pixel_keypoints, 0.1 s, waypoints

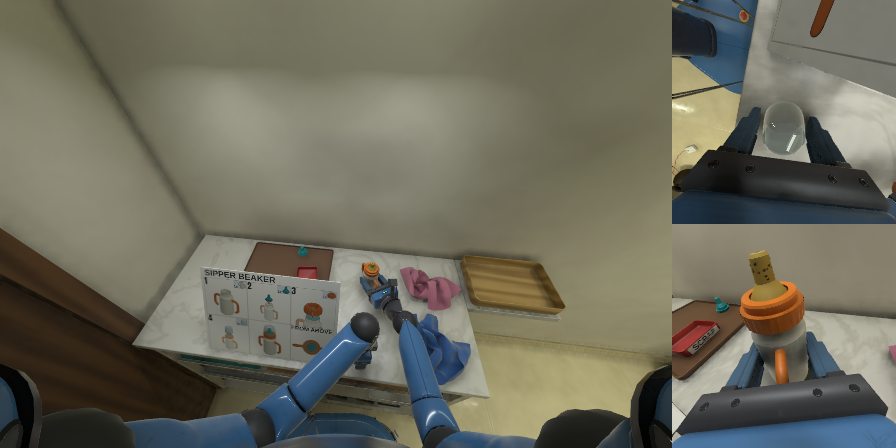R 132 211 916, -36 -43 82, 92 -28 26, 57. L 74 419 763, 0 69 72, -2 -72 69, 63. Base. Camera 858, 0 -69 -72

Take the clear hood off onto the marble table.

R549612500525583502540575498 L524673499521668503523715495 B500500499
